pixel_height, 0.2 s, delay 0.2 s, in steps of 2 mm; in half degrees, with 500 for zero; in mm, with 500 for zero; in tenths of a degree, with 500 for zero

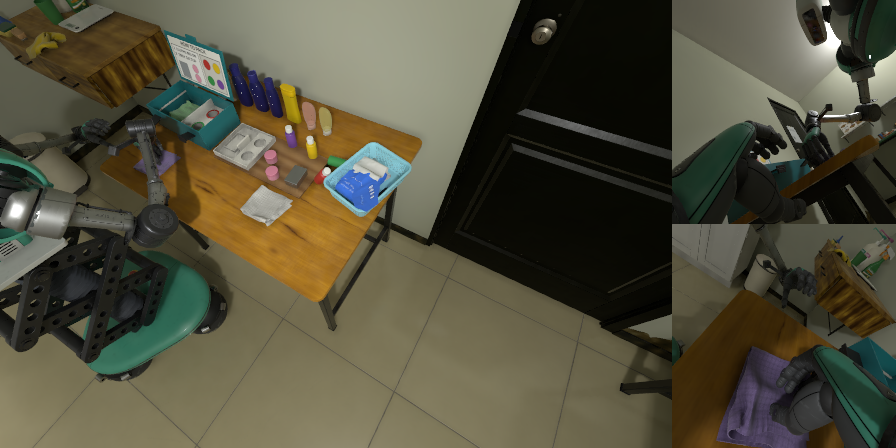R -718 799 781, 0 100 0, -75 0 66, 20, tips 15 29 124, 21 64 125, 4 64 125, -12 59 122, -28 62 109. L -956 807 909, 89 26 -37, -24 97 10, 70, tips 15 -4 124, 21 -89 125, 4 -90 125, -13 -89 122, -28 -92 108. Base. Camera 1528, -6 86 51, 100 7 0

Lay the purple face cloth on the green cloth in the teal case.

R147155364500507500501t500500500i500501500m500501500r500500500l500500500 L107139361500500500499t500500500i500500500m500500500r500500500l500500500 B500500500
